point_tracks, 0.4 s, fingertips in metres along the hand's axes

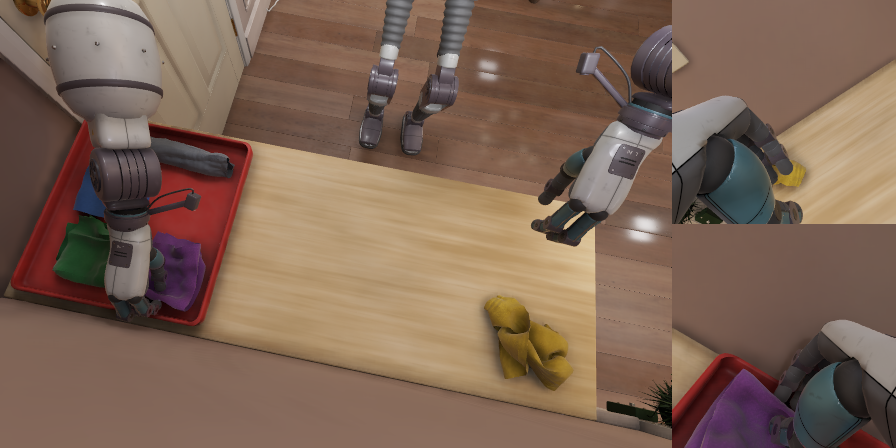R -346 132 711, -8 49 87, -21 85 -49, 16, tips 22 42 151, 30 78 153, 6 80 154. L 350 -22 616, -12 36 93, 28 -88 38, 32, tips 21 -32 153, 30 -84 154, 6 -84 155. Base. Camera 765, 3 -29 -96
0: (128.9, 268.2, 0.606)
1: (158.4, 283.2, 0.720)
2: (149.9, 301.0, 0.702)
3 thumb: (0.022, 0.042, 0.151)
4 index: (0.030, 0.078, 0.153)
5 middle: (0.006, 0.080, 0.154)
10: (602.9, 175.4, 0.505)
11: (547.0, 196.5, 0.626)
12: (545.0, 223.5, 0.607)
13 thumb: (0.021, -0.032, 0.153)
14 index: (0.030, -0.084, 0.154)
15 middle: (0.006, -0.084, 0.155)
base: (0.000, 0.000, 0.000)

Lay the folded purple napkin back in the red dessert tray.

0: (124.9, 266.0, 0.593)
1: (156.7, 279.2, 0.709)
2: (145.6, 302.3, 0.686)
3 thumb: (0.021, 0.034, 0.153)
4 index: (0.030, 0.081, 0.154)
5 middle: (0.006, 0.082, 0.155)
10: (602.9, 175.4, 0.505)
11: (546.9, 196.4, 0.626)
12: (544.9, 223.6, 0.607)
13 thumb: (0.021, -0.033, 0.153)
